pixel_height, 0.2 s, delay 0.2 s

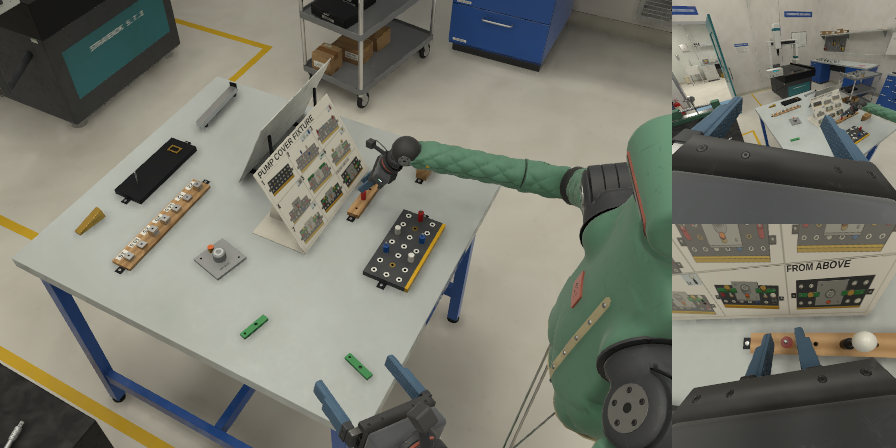R 49 1411 1456, -58 80 17, 29 1 96, 30. L 10 798 442, -53 7 85, 82 30 49, 110. Base. Camera 1491, -2 74 67, 100 3 0

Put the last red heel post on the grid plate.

R363187066 L358377693500500500500 B500500500
